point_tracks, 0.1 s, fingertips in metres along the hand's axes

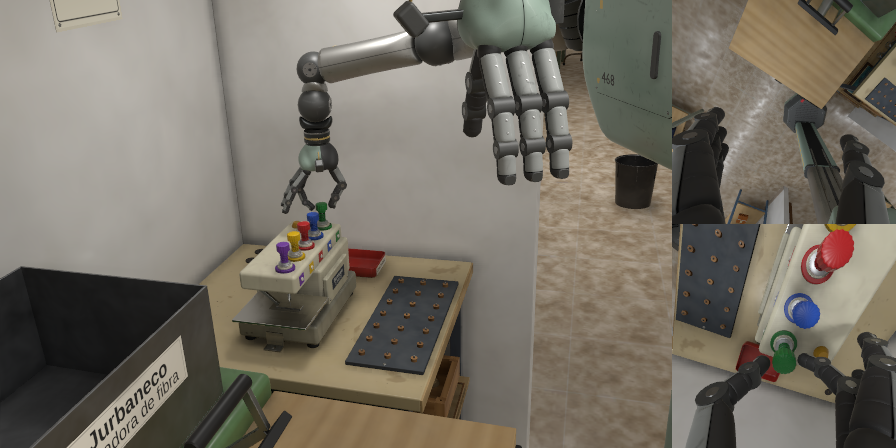R -35 -50 1643, 5 93 37, -99 10 -10, 31, tips 0 -25 145, 23 86 141, 0 23 146, -23 86 141. L 151 -77 642, 7 92 37, -16 -36 92, 126, tips 0 76 145, 23 -74 147, 0 -74 147, -23 -74 147. Base. Camera 803, -7 -92 -37
0: (317.1, 152.6, 1.598)
1: (331.0, 200.7, 1.645)
2: (309.6, 202.7, 1.640)
3 thumb: (0.000, -0.025, 0.145)
4 index: (0.023, 0.086, 0.141)
5 middle: (0.000, 0.023, 0.146)
6 ring: (-0.023, 0.086, 0.141)
10: (501.6, 3.5, 0.597)
11: (472.2, 121.3, 0.709)
12: (532.2, 161.2, 0.575)
13 thumb: (0.000, 0.076, 0.145)
14 index: (0.023, -0.074, 0.147)
15 middle: (0.000, -0.074, 0.147)
16 ring: (-0.023, -0.074, 0.147)
base: (0.000, 0.000, 0.000)

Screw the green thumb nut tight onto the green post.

0: (316.9, 152.8, 1.599)
1: (329.6, 199.4, 1.656)
2: (311.1, 204.6, 1.629)
3 thumb: (0.000, -0.026, 0.145)
4 index: (0.023, 0.098, 0.133)
5 middle: (0.000, 0.024, 0.146)
6 ring: (-0.023, 0.099, 0.132)
10: (501.6, 3.6, 0.597)
11: (472.0, 121.3, 0.709)
12: (532.0, 161.4, 0.575)
